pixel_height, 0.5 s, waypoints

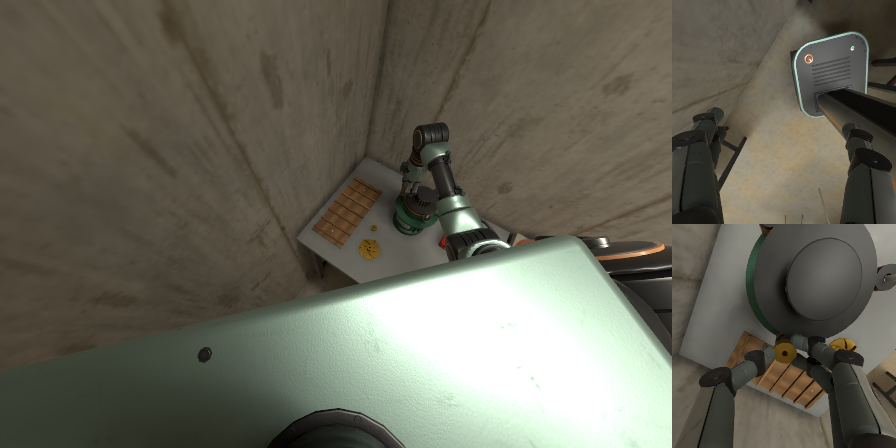R 250 671 467, 0 100 0, -1 0 -100, 14, tips 0 -17 145, 12 15 147, -12 14 146. L -272 813 -107, 0 100 0, 100 0 -4, 126, tips 0 75 146, 12 -74 147, -12 -74 147. Base. Camera 867, 0 90 44, 100 0 0

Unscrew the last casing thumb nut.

R405186203499557500506t500496500i500504500m500504500 L246370053t500500500i500500500m500500500 B500500500
